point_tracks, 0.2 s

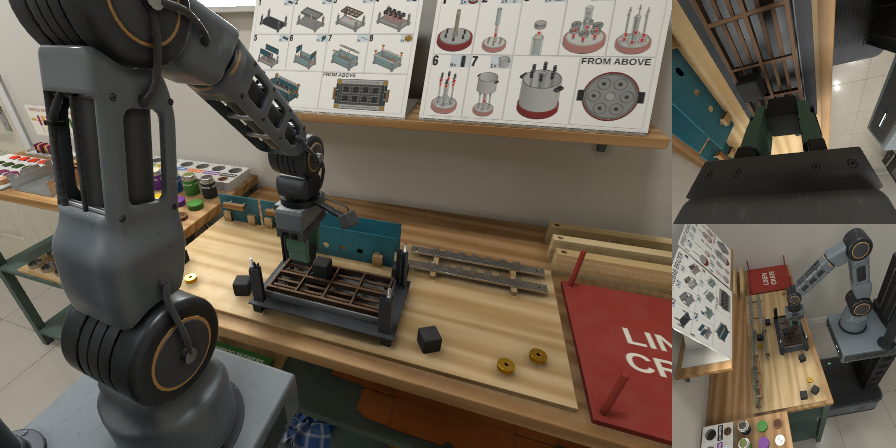R -60 46 699, 2 85 52, -39 49 -78, 33. Base. Camera 560, -3 -85 -52
0: (298.8, 190.7, 0.637)
1: (309.7, 240.1, 0.720)
2: (297.0, 255.2, 0.679)
base: (0.000, 0.000, 0.000)

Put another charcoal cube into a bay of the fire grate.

0: (305.7, 208.1, 0.652)
1: (314.5, 255.9, 0.731)
2: (305.3, 268.8, 0.697)
